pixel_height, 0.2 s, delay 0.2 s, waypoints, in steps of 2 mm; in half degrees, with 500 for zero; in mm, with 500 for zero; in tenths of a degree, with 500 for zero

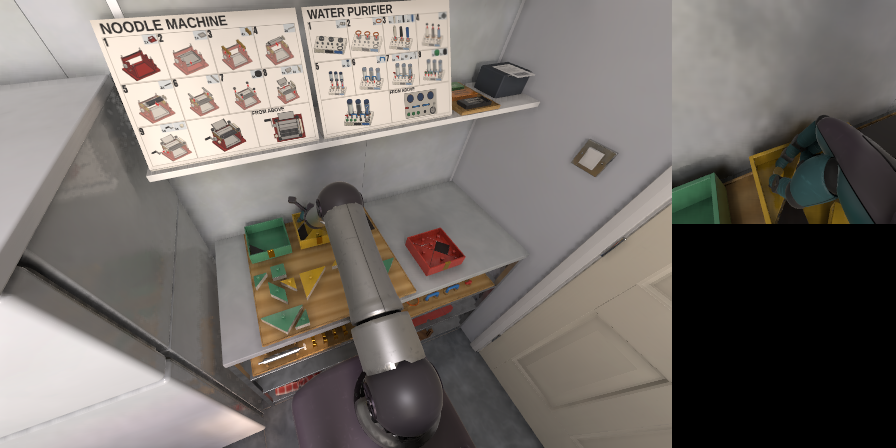R -150 816 778, -54 81 21, 37 1 93, 1, tips 16 35 125, 17 58 126, 6 43 69, -10 41 61, -22 40 55. Base. Camera 1697, 0 74 67, 100 0 0

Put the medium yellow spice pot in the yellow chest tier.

R300218439500500500499t501505499i501495499m500500500r500499501l500500500 B500500500
